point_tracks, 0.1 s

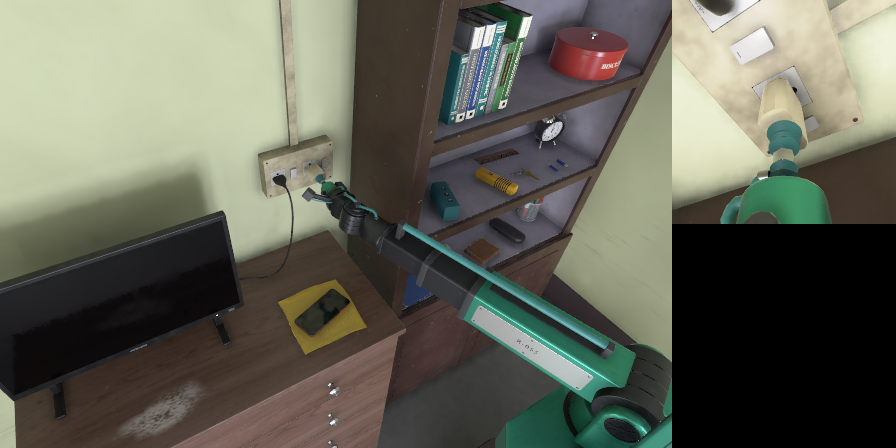R -50 -131 1219, -49 -60 63, 23 -79 -57, 40. Camera 1035, 1 -73 -68
0: (338.3, 200.3, 1.143)
1: (314.5, 184.6, 1.236)
2: (319.1, 166.1, 1.202)

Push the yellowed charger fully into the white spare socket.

0: (334.4, 196.5, 1.156)
1: (311.2, 181.4, 1.250)
2: (315.6, 163.0, 1.216)
